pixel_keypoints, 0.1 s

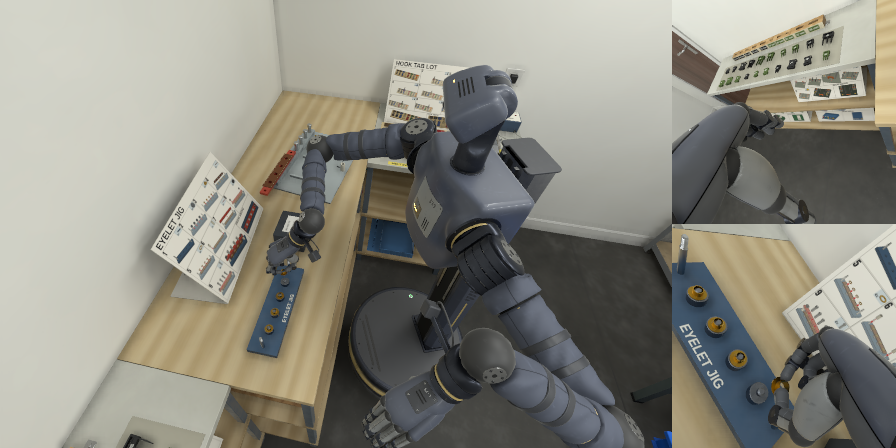R -168 152 1065, -2 65 76, -96 21 -21, 3, tips 18 33 107, 19 57 109, 6 44 65, -10 43 58, -22 41 52. L 109 335 605, -2 65 76, 91 -31 29, 96, tips 15 12 123, 21 -106 124, 4 -106 125, -13 -107 122, -28 -104 102. Base. Camera 990, 2 -65 -76

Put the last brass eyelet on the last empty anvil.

R442540503449573501445574503t499501499i500495497m500500500r500499501l501500501 L571748500 B500500500
